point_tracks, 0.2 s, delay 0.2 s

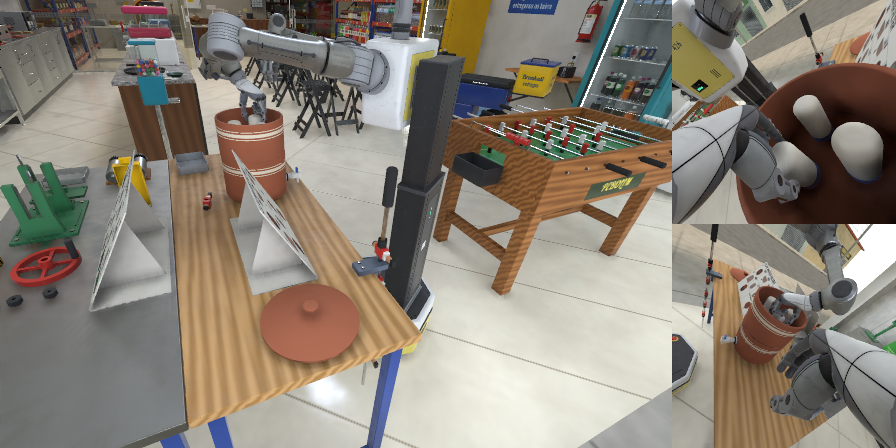R -287 -657 1529, -4 84 54, -30 51 -81, 36, tips 14 25 134, 25 77 136, 6 77 136, -11 43 71. L -321 -410 1330, -4 84 54, -95 -20 24, 38, tips 13 -14 134, 16 -88 135, 7 -47 80, -11 -44 71. Base. Camera 1481, 4 -84 -54
0: (269.8, 48.3, 1.464)
1: (274.3, 77.0, 1.552)
2: (268.7, 79.0, 1.507)
3: (0.014, 0.025, 0.134)
4: (0.025, 0.077, 0.136)
5: (0.006, 0.077, 0.136)
6: (-0.011, 0.043, 0.071)
10: (250.8, 86.6, 1.266)
11: (247.0, 117.9, 1.337)
12: (260.2, 119.8, 1.323)
13: (0.013, -0.014, 0.134)
14: (0.016, -0.088, 0.135)
15: (0.007, -0.047, 0.080)
16: (-0.011, -0.044, 0.071)
base: (0.000, 0.000, 0.000)

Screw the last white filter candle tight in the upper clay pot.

0: (269.8, 48.2, 1.464)
1: (274.3, 76.9, 1.552)
2: (268.7, 78.9, 1.506)
3: (0.015, 0.025, 0.134)
4: (0.025, 0.077, 0.135)
10: (250.9, 86.6, 1.264)
11: (246.6, 119.6, 1.317)
12: (260.8, 118.0, 1.343)
13: (0.012, -0.014, 0.134)
14: (0.017, -0.088, 0.136)
16: (-0.011, -0.044, 0.072)
